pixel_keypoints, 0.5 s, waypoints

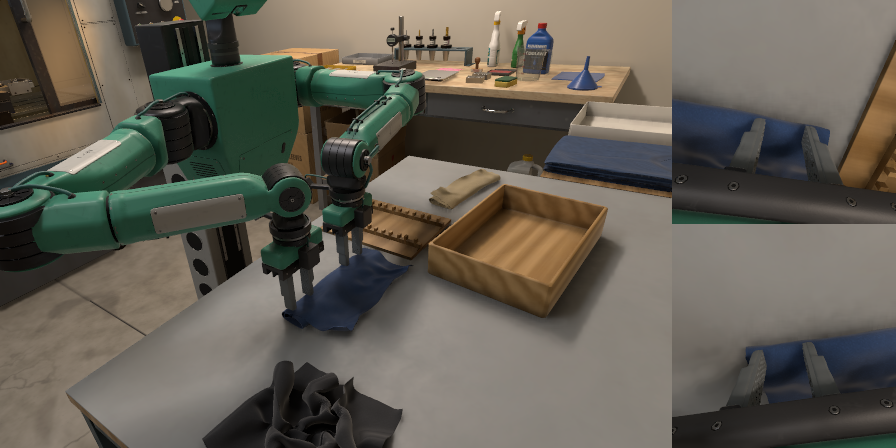R -67 129 790, 6 88 47, 57 -42 70, 39. L 31 61 902, 6 88 47, 57 -42 70, 39. Base. Camera 514, -6 -88 -48

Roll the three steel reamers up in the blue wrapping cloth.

R447507505445605507463582502 L504455503514523504499543504 B500500500
